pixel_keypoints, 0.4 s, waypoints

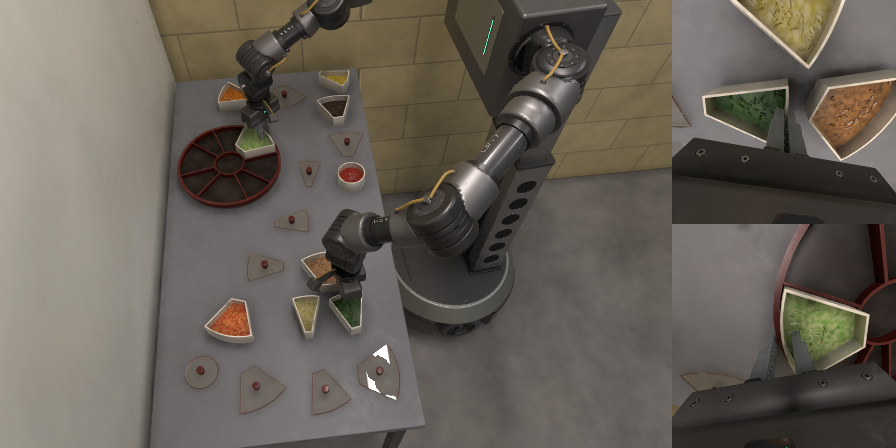R -218 -279 1619, 1 54 84, -69 61 -39, 22. L 24 175 1335, 0 54 84, -26 -81 52, 3. Base. Camera 1257, 0 -54 -84

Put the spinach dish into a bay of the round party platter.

R429303472438342474428354473 L509553462507585464510593467 B500500500
